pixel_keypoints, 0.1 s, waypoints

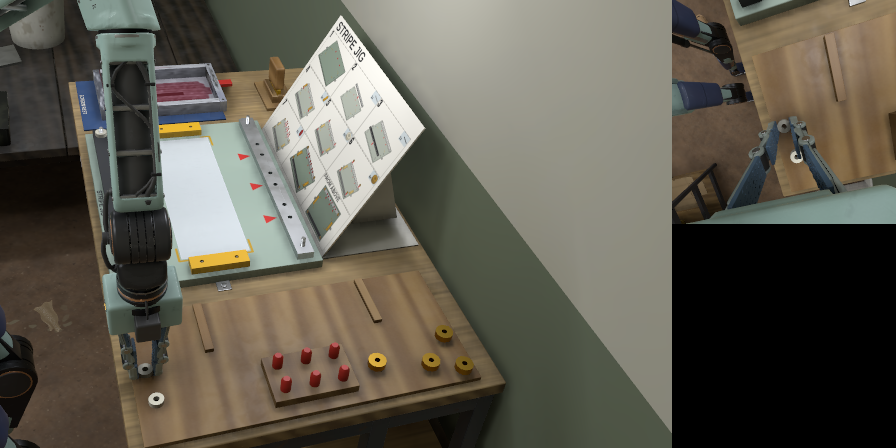R -278 203 1147, -16 67 72, 94 -12 32, 21. Base. Camera 943, 12 -77 -63

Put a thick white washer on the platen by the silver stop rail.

R309632499302706502316703496 B500500500
